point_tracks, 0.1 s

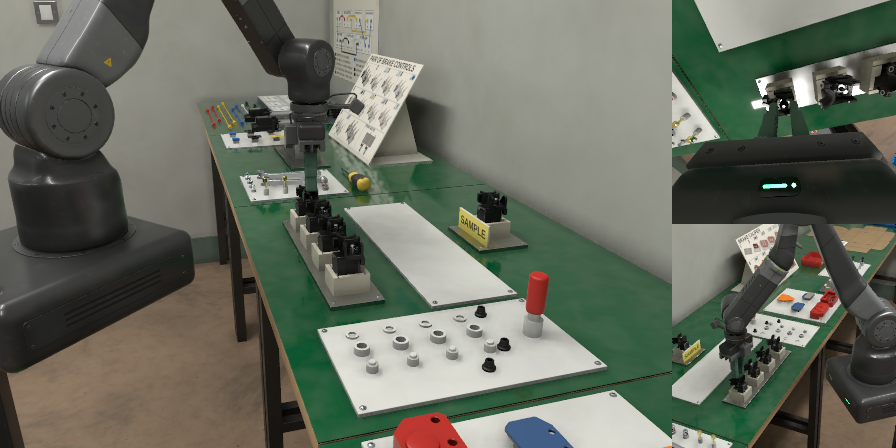R -48 -79 1095, 0 93 36, 12 35 -93, 17. Base. Camera 406, 0 -94 -35
0: (308.6, 118.7, 1.052)
1: (309.0, 179.0, 1.112)
2: (310.5, 184.5, 1.078)
base: (0.000, 0.000, 0.000)

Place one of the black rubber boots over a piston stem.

0: (308.5, 118.3, 1.052)
1: (308.9, 178.2, 1.114)
2: (310.6, 184.7, 1.075)
